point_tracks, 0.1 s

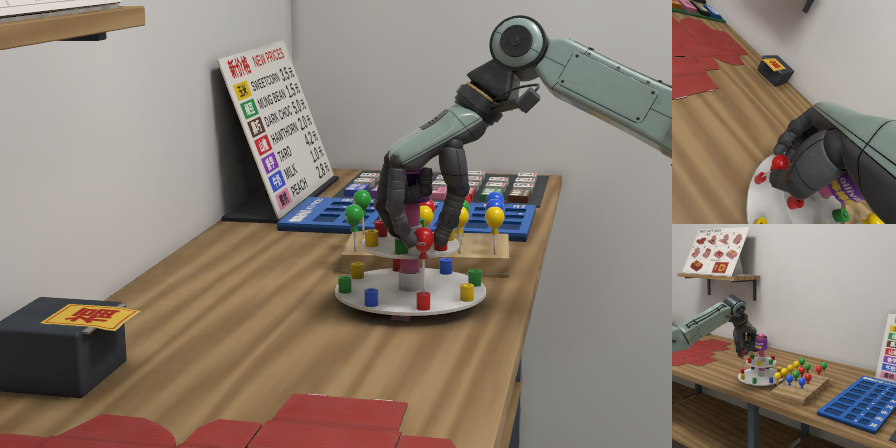R 111 11 1421, 0 98 18, -100 1 -6, 20, tips 20 35 148, 31 74 150, 8 75 150, -13 50 71. Base. Camera 1324, -2 -97 -24
0: (423.8, 137.0, 1.399)
1: (438.1, 231.2, 1.422)
2: (406.5, 231.5, 1.420)
3: (0.020, 0.035, 0.148)
4: (0.031, 0.074, 0.150)
5: (0.008, 0.075, 0.150)
6: (-0.013, 0.050, 0.071)
base: (0.000, 0.000, 0.000)

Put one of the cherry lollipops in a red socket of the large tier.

0: (426.8, 144.4, 1.401)
1: (435.2, 238.3, 1.424)
2: (415.2, 238.5, 1.423)
3: (0.021, 0.043, 0.147)
4: (0.030, 0.070, 0.149)
5: (0.008, 0.071, 0.149)
6: (-0.013, 0.051, 0.069)
